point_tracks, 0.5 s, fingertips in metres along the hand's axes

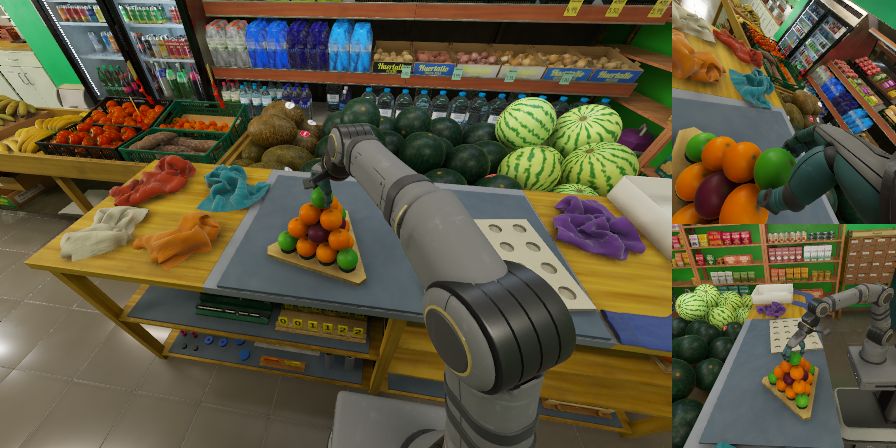R -33 -67 624, -2 69 72, -41 -67 62, 47, tips 13 8 104, 18 69 105, 3 68 105. Base. Camera 577, 0 -73 -69
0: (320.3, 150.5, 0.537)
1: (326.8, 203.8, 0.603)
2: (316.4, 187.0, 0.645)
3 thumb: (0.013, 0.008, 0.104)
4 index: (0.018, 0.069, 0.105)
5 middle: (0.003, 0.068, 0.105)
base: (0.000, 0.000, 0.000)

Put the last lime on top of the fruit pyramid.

0: (320.5, 152.0, 0.540)
1: (327.3, 205.3, 0.605)
2: (316.3, 187.6, 0.649)
3 thumb: (0.013, 0.007, 0.104)
4 index: (0.018, 0.071, 0.105)
5 middle: (0.003, 0.070, 0.105)
